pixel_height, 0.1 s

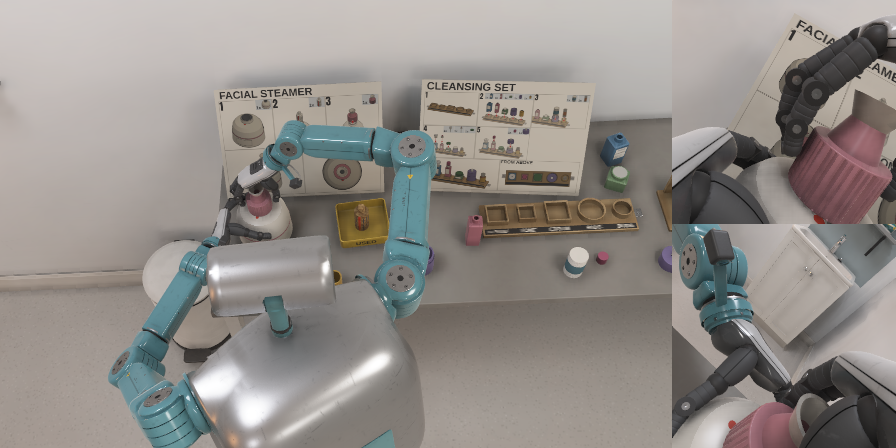R -266 1460 1050, 1 100 0, -100 1 -5, 66, tips 15 6 124, 21 87 126, 4 87 126. L -276 1522 1043, 84 34 42, 44 1 -90, 96, tips 16 19 119, 22 -114 120, 5 -116 121. Base. Camera 1604, -4 83 55, 100 5 0

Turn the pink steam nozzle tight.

R258199143500478501483t500511500i500490500m500489500 L257215081500500500500t499467506i498515505m500517503 B500500500
